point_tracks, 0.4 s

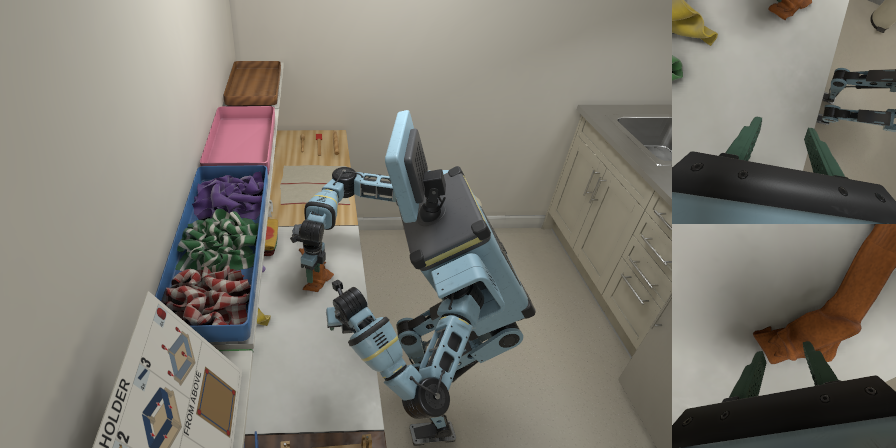R -84 189 1843, -1 79 61, 38 -57 73, 52. L 23 305 1480, -7 45 89, 99 -7 11, 60. Base. Camera 1348, 2 -78 -62
0: (311.8, 249.1, 1.769)
1: (308.5, 279.6, 1.816)
2: (316.5, 267.2, 1.869)
10: (346.1, 312.8, 1.373)
11: (355.8, 323.0, 1.484)
12: (329.4, 325.4, 1.475)
base: (0.000, 0.000, 0.000)

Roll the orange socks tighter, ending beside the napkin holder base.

0: (314.0, 250.8, 1.775)
1: (310.7, 281.1, 1.822)
2: (318.6, 268.8, 1.875)
